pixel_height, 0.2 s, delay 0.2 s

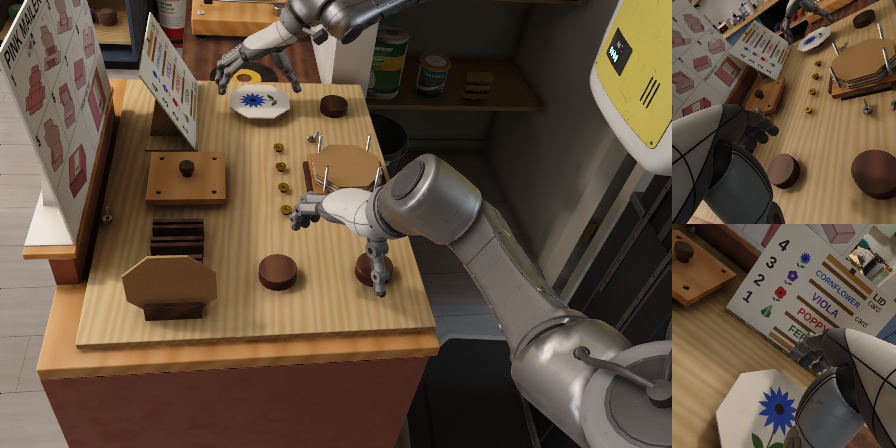R -82 669 1076, 0 100 0, -99 0 -14, 104, tips 7 -25 126, 25 128 125, 7 127 126, -11 129 122. L 82 611 582, -3 100 3, 69 4 -73, 104, tips 7 26 126, 25 -127 125, 7 -128 126, -11 -129 122. Base. Camera 735, 8 69 72, 99 -11 0

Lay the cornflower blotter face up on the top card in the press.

R259096054t500500500m500500500r500500500 L344252124500500500500t500500500m500500500r500500500
